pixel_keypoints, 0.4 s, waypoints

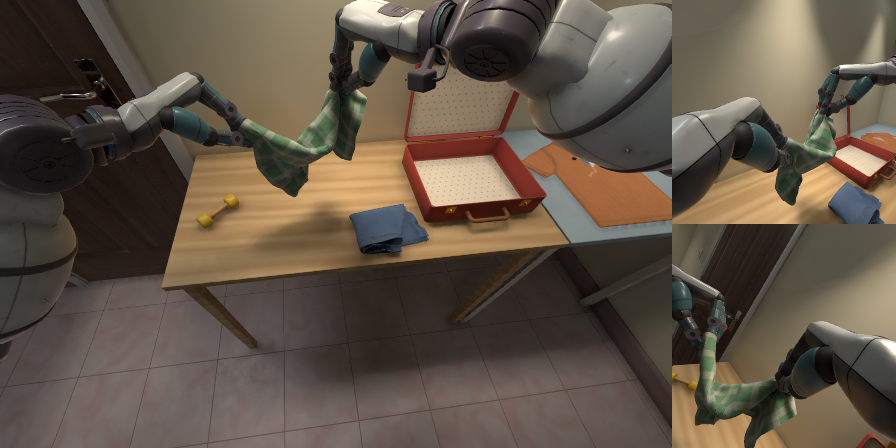R 9 -243 471, -36 20 91, -59 -81 -5, 0, tips 18 49 153, 29 60 154, 4 57 153. L -157 -151 469, 65 22 73, -11 97 -20, 0, tips 21 -52 154, 32 -64 156, 6 -58 152. Base. Head -6 54. Camera 599, 0 -59 -81

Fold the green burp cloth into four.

R539219537510309528503296529t508536483i499477489m502492495 L315261393397341440399323436t505463483i496527487m501507497 B500500500
